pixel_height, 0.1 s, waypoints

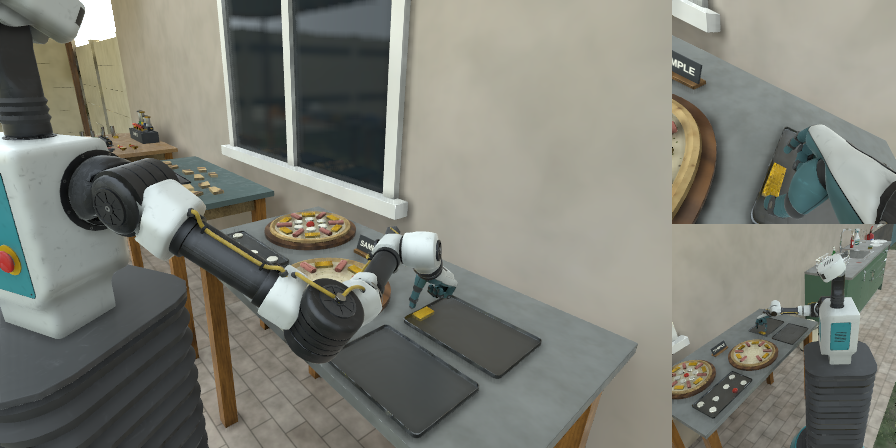R 222 532 867, -15 97 20, 79 0 61, 44, tips 15 6 124, 15 87 125, 7 43 74, -10 40 66, -22 39 60. Base. Camera 585, 0 36 93, 100 0 0

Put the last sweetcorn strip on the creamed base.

R421306028500500500493t500504500i500494500m500500499r500500499l500500500 B500500500
